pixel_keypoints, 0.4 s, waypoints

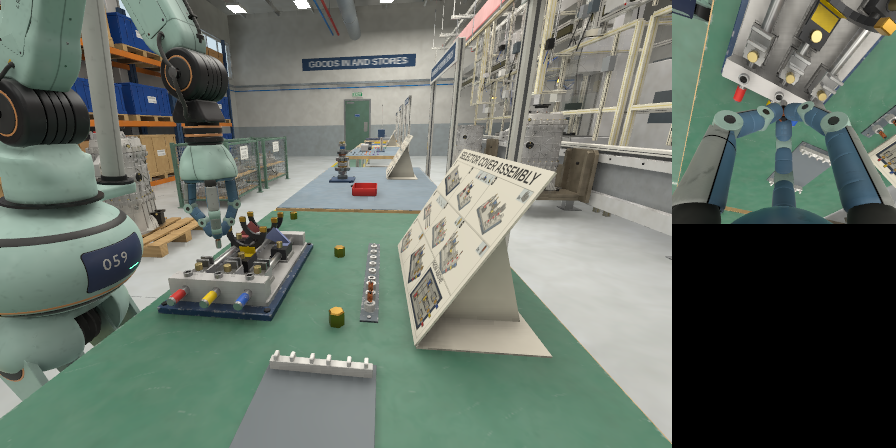R -215 10 566, 2 96 29, 99 2 -14, 4, tips 0 -10 146, 8 4 146, -10 5 146. Base. Camera 1120, -2 -96 -29

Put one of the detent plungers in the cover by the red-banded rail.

R338425497344525496354526498t500509495i487493492m513493492 B500500500
